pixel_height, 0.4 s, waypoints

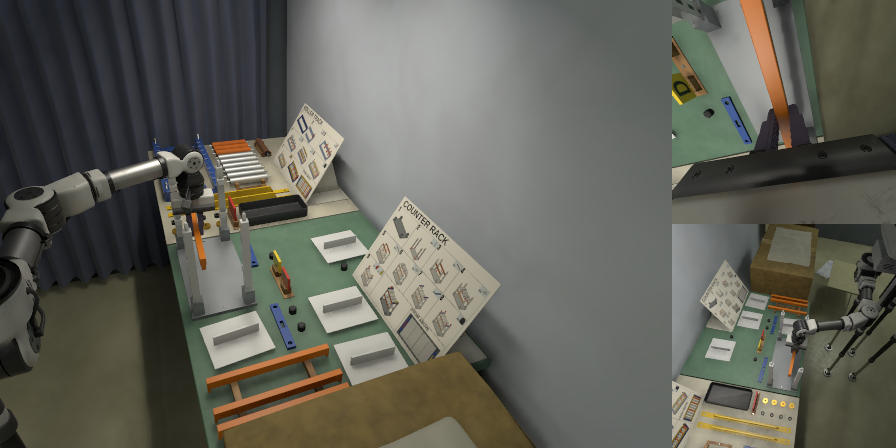R -353 739 1060, 0 100 -2, -93 -1 -36, 15. Base. Camera 908, 3 55 84, 100 -6 0

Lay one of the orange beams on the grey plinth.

R191231168501500500485 B500500500
